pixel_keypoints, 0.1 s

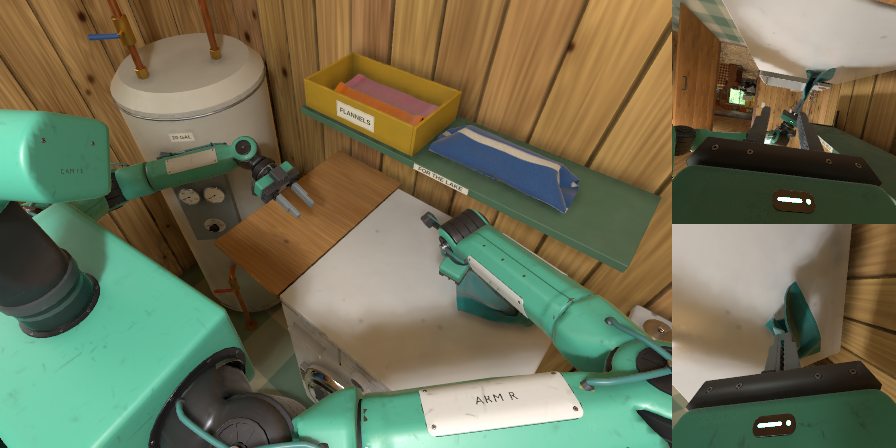R 287 104 873, 27 42 87, 59 -78 19, 3. L -84 -42 973, 71 69 -14, 65 -58 48, 40. Base. Camera 899, -3 -66 -75

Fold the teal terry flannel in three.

R621526467617564470621555469 L434427500 B500500500
